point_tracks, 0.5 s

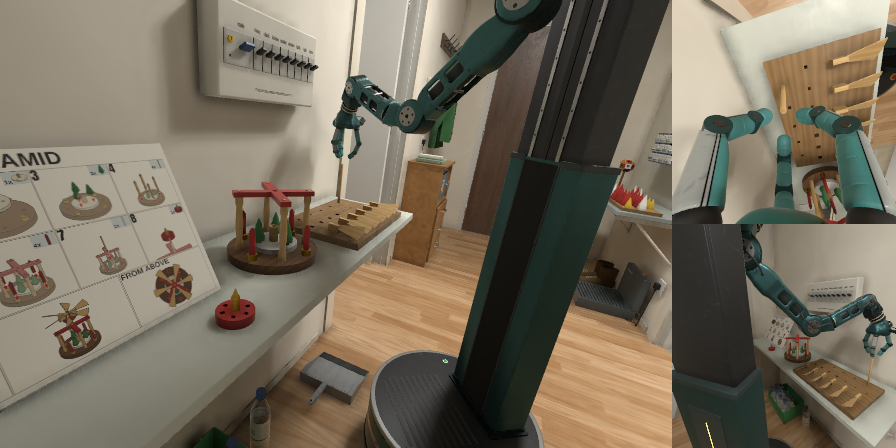R 27 -260 1219, -9 94 32, 31 33 -89, 33, tips 0 -25 152, 22 13 152, -22 12 152. Base. Camera 1112, 9 -94 -32
0: (345.7, 119.4, 1.181)
1: (340.0, 152.1, 1.243)
2: (344.7, 154.1, 1.195)
3: (0.000, -0.025, 0.152)
4: (0.022, 0.013, 0.152)
5: (-0.022, 0.012, 0.152)
base: (0.000, 0.000, 0.000)

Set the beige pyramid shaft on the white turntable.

0: (345.2, 123.9, 1.187)
1: (339.5, 156.1, 1.250)
2: (344.1, 158.4, 1.203)
4: (0.022, 0.012, 0.152)
